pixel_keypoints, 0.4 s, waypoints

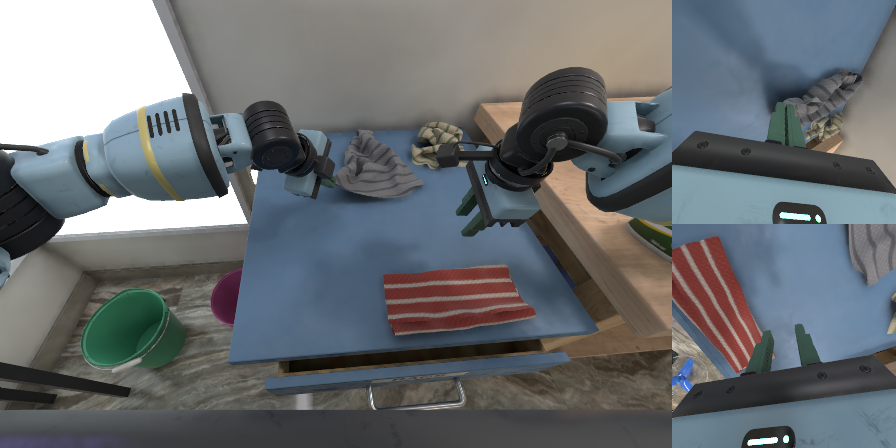R 226 -6 449, -2 50 86, 0 -86 50, 31. L -14 -92 560, 38 15 91, 26 -96 5, 1. Base. Head 0 52. Camera 571, 0 -62 -79

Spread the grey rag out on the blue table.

L436413449469446460468456457 B500500500
